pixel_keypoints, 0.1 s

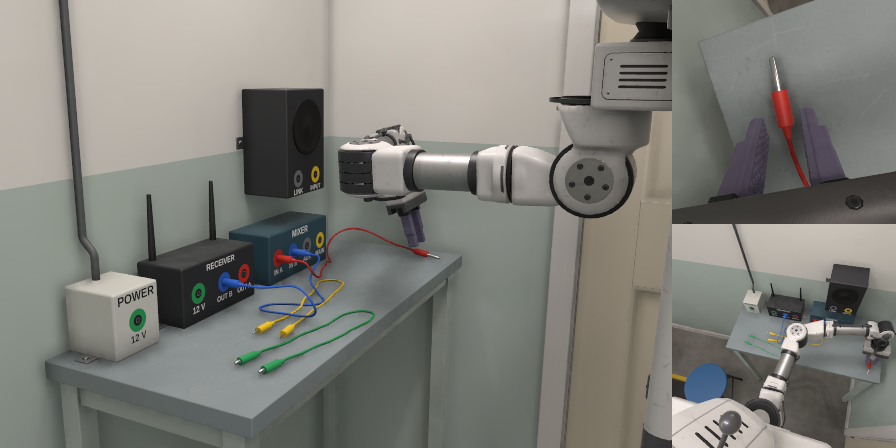R 180 34 1503, 26 95 15, -51 26 -82, 26. Base. Camera 398, 0 -98 -22

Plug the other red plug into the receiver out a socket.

R568455501585527502577536502 B500500500
